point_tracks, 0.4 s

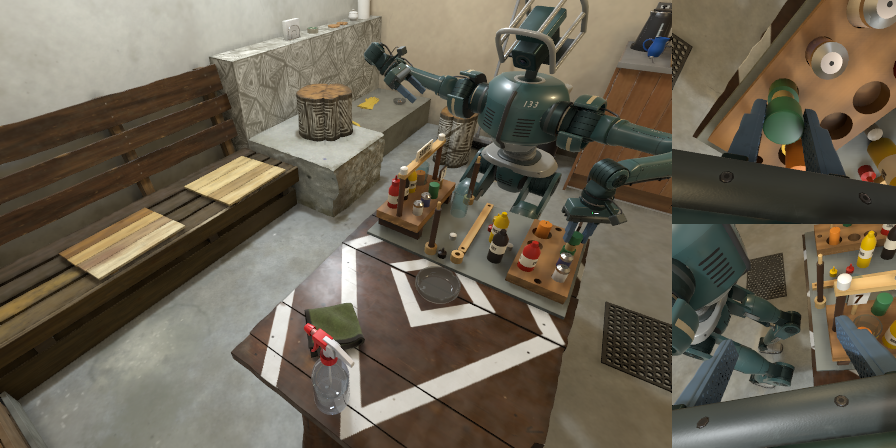R 289 -462 1272, 74 68 3, -49 56 -67, 92. L 674 39 1005, 3 77 63, -99 -7 13, 33. Base. Camera 784, -3 -78 -63
0: (391.6, 70.1, 1.268)
1: (421.3, 88.5, 1.310)
2: (410.8, 98.5, 1.234)
10: (592.5, 202.3, 0.929)
11: (564.3, 236.2, 1.009)
12: (584.5, 237.5, 1.002)
base: (0.000, 0.000, 0.000)

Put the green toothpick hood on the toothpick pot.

10: (590.8, 205.5, 0.937)
11: (564.0, 239.0, 1.016)
12: (581.9, 240.2, 1.010)
